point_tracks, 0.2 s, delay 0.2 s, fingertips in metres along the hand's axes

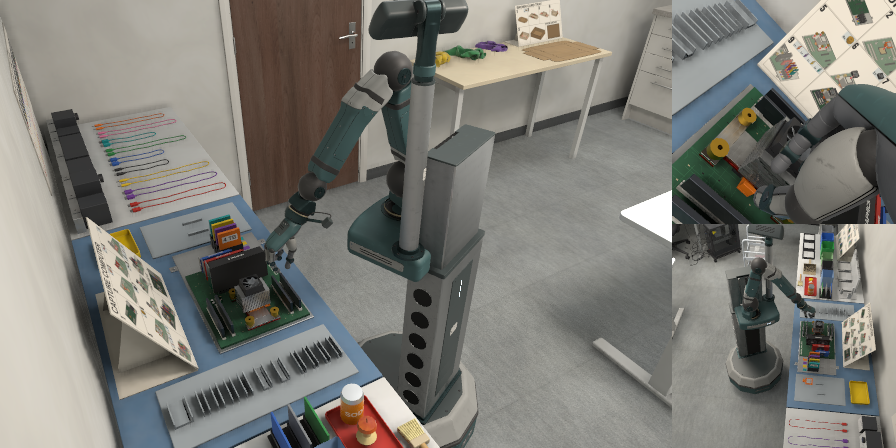R -146 116 1443, 1 82 57, -84 32 -44, 6, tips 15 31 124, 16 62 125, 6 44 75. Base. Camera 1064, -1 -82 -57
0: (277.9, 229.7, 1.375)
1: (285.4, 264.0, 1.449)
2: (276.8, 267.5, 1.438)
3 thumb: (0.015, 0.031, 0.124)
4 index: (0.016, 0.062, 0.125)
5 middle: (0.006, 0.044, 0.075)
base: (0.000, 0.000, 0.000)

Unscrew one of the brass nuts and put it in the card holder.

0: (273.6, 269.6, 1.360)
1: (280.8, 301.9, 1.436)
2: (272.6, 306.3, 1.422)
4 index: (0.015, 0.062, 0.125)
5 middle: (0.006, 0.043, 0.075)
base: (0.000, 0.000, -0.001)
